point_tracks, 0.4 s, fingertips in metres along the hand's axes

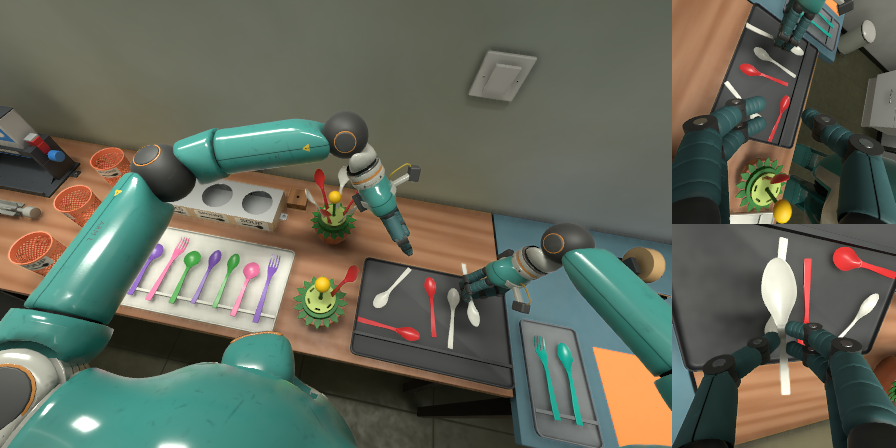R 310 160 684, -33 54 78, -94 -23 -25, 3, tips 0 -12 146, 12 9 147, -12 8 147. L 130 31 580, 49 73 48, 8 51 -86, 35, tips 0 27 146, 12 -26 147, -12 -26 147. Base. Camera 1588, 5 -54 -84
0: (511.8, 271.2, 0.591)
1: (474.6, 293.7, 0.687)
2: (466.2, 291.9, 0.681)
3 thumb: (0.000, -0.012, 0.146)
4 index: (0.012, 0.009, 0.147)
5 middle: (-0.012, 0.008, 0.147)
10: (375.5, 191.0, 0.522)
11: (405.9, 247.4, 0.556)
12: (398.2, 231.6, 0.603)
13 thumb: (0.000, 0.027, 0.146)
14 index: (0.012, -0.026, 0.147)
15 middle: (-0.012, -0.026, 0.147)
base: (0.000, 0.000, 0.000)

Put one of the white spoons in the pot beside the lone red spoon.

0: (514.2, 270.0, 0.580)
1: (470.6, 290.9, 0.674)
2: (463.6, 286.8, 0.671)
3 thumb: (0.000, -0.003, 0.142)
4 index: (0.012, 0.002, 0.144)
5 middle: (-0.012, 0.001, 0.144)
10: (373.6, 194.1, 0.525)
11: (409.8, 247.2, 0.556)
12: (399.1, 233.2, 0.604)
